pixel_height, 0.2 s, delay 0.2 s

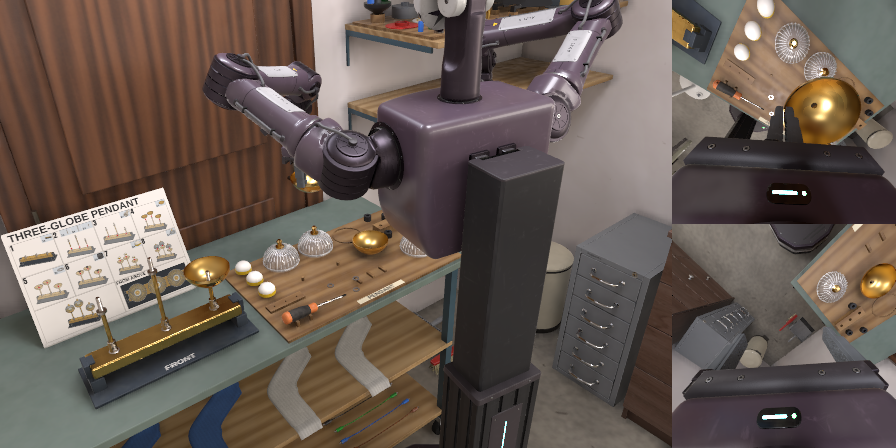R 382 569 1490, 6 100 -5, -100 6 4, 110. L -119 631 1353, 1 100 0, 37 -1 93, 3. Base. Camera 933, -2 49 87, 100 4 0

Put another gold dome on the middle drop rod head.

R478134364500500500500 L294165348500495500497 B500500500
